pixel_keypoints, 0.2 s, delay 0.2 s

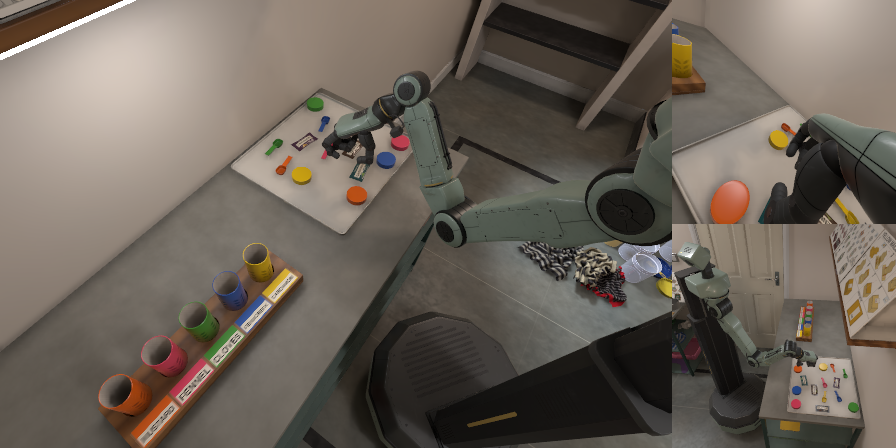R 33 -177 992, -8 65 76, -97 -23 10, 28, tips 22 23 128, 22 89 130, 8 52 90, -13 49 80. Base. Camera 822, 4 -56 -83

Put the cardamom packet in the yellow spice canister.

R534343589531402569519395570t500500500m500500500r500500500 B500500500
